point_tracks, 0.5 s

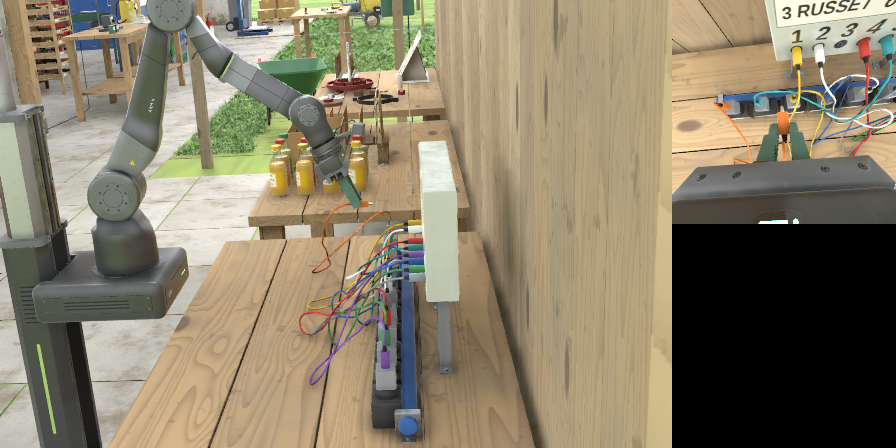R 45 -52 1956, 48 84 24, -9 32 -94, 15. Base. Camera 794, -7 -95 -31
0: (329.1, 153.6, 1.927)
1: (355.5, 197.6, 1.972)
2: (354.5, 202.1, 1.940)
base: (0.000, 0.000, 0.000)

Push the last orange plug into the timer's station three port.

0: (349.0, 169.7, 1.826)
1: (376.3, 216.8, 1.863)
2: (375.9, 219.7, 1.844)
